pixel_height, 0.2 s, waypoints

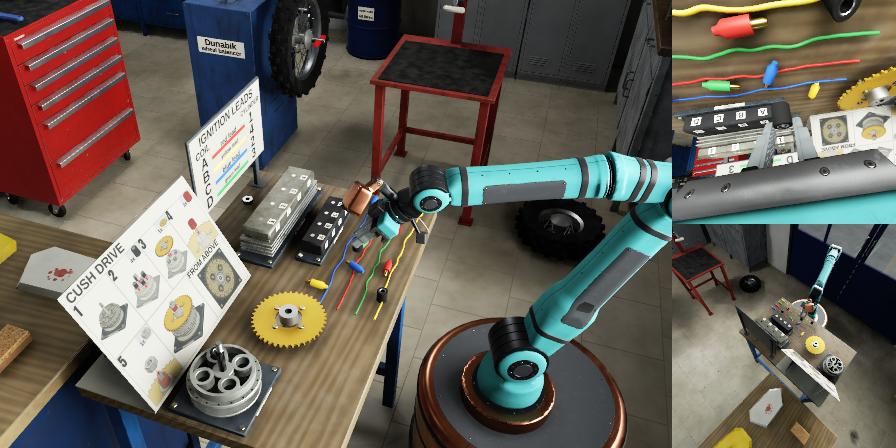R 56 944 1147, -67 73 14, -20 1 -98, 25. Base. Camera 1055, 0 62 79, 100 0 0

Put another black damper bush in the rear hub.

R341247125499490500475 B500500500
